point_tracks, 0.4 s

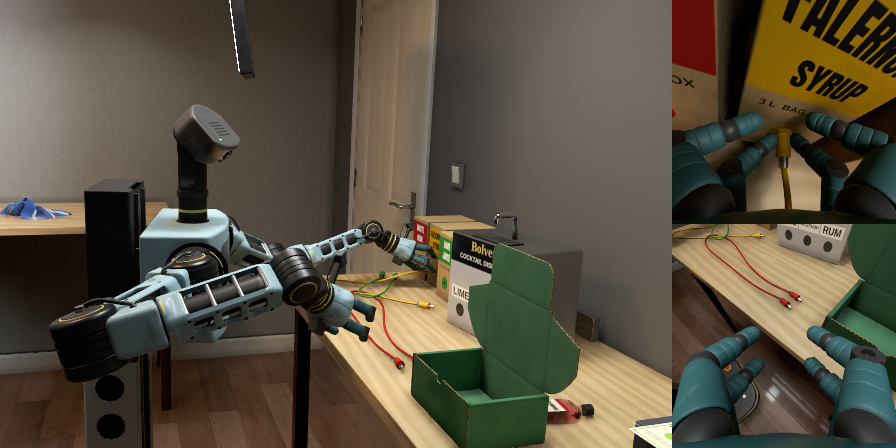R 27 179 1174, 41 44 80, 86 12 -50, 44, tips 19 -30 131, 19 30 131, -19 30 131, -19 -30 131. L 294 126 1988, 87 46 16, 29 -22 -93, 33, tips 19 25 110, 19 -25 109, -19 -14 131, -19 13 131. Base. Camera 546, 4 -98 -18
0: (321.5, 298.9, 1.078)
1: (334.7, 318.9, 1.190)
2: (365.3, 325.9, 1.158)
3: (0.019, -0.030, 0.131)
4: (0.019, 0.030, 0.131)
5: (-0.019, 0.030, 0.131)
6: (-0.019, -0.030, 0.131)
10: (397.8, 246.4, 1.969)
11: (435.4, 262.9, 1.963)
12: (427.9, 265.7, 2.013)
13: (0.019, 0.025, 0.110)
14: (0.019, -0.025, 0.109)
15: (-0.019, -0.014, 0.131)
16: (-0.019, 0.013, 0.131)
base: (0.000, 0.000, 0.000)

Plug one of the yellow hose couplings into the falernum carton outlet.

0: (323.3, 299.5, 1.078)
1: (336.0, 319.5, 1.190)
2: (366.9, 326.6, 1.158)
3: (0.019, -0.031, 0.131)
4: (0.019, 0.030, 0.132)
5: (-0.019, 0.030, 0.132)
6: (-0.019, -0.030, 0.132)
10: (399.2, 249.1, 1.988)
11: (438.5, 260.7, 1.973)
12: (431.7, 268.0, 2.018)
15: (-0.019, 0.000, 0.127)
16: (-0.019, 0.001, 0.129)
